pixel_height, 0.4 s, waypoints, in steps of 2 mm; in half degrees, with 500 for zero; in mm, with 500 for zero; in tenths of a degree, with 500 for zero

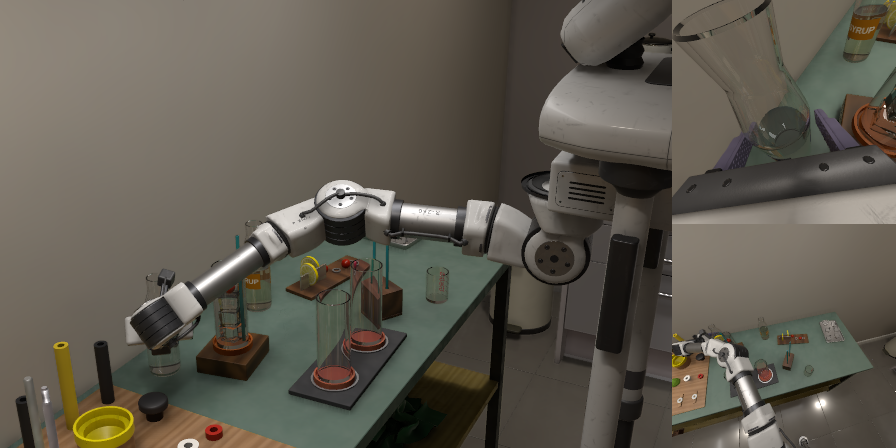R -329 778 1351, -17 54 82, 98 1 20, 82. Base. Camera 1701, 0 39 92, 100 1 0

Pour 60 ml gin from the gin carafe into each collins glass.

R160331462500500500466
